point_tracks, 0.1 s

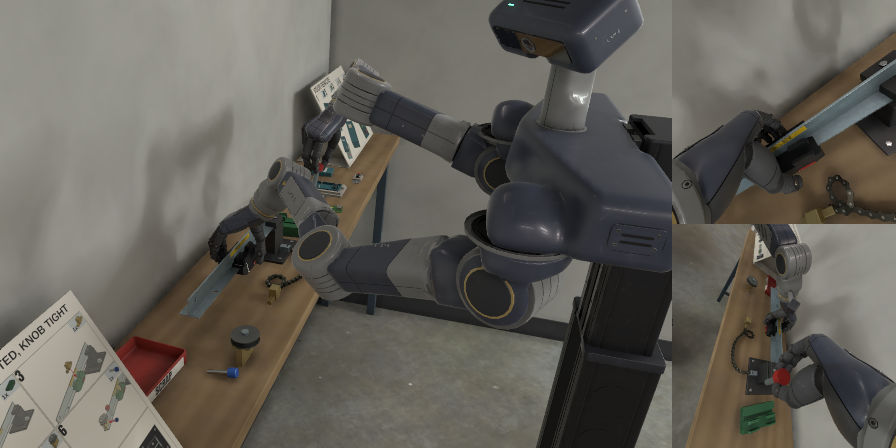R -43 -139 1415, -21 86 46, -62 25 -74, 19, tips 15 29 124, 23 62 125, 7 63 125, -10 43 56, -22 41 51. L -209 71 1297, -5 90 44, 97 16 -21, 69, tips 15 -5 124, 21 -89 125, 4 -89 125, -12 -90 122, -28 -91 108. Base. Camera 721, 5 -90 -44
0: (327.4, 117.9, 1.360)
1: (322.5, 163.6, 1.430)
2: (312.1, 166.4, 1.401)
3: (0.015, 0.029, 0.124)
4: (0.023, 0.062, 0.125)
5: (0.007, 0.063, 0.125)
6: (-0.010, 0.043, 0.056)
7: (-0.022, 0.041, 0.051)
10: (238.7, 205.7, 1.244)
11: (259.0, 258.6, 1.288)
12: (221.2, 251.8, 1.306)
13: (0.015, -0.005, 0.124)
14: (0.021, -0.089, 0.125)
15: (0.004, -0.089, 0.125)
16: (-0.012, -0.090, 0.122)
17: (-0.028, -0.091, 0.108)
base: (0.000, 0.000, 0.000)

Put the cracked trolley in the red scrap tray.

0: (327.4, 117.8, 1.359)
1: (320.5, 164.1, 1.424)
2: (314.1, 165.8, 1.406)
3: (0.016, 0.048, 0.118)
4: (0.021, 0.052, 0.121)
5: (0.007, 0.054, 0.121)
7: (-0.021, 0.041, 0.052)
10: (238.8, 205.5, 1.244)
11: (258.7, 258.3, 1.288)
12: (221.7, 251.7, 1.306)
13: (0.015, -0.007, 0.124)
14: (0.021, -0.086, 0.125)
15: (0.004, -0.086, 0.125)
16: (-0.013, -0.087, 0.122)
17: (-0.028, -0.088, 0.109)
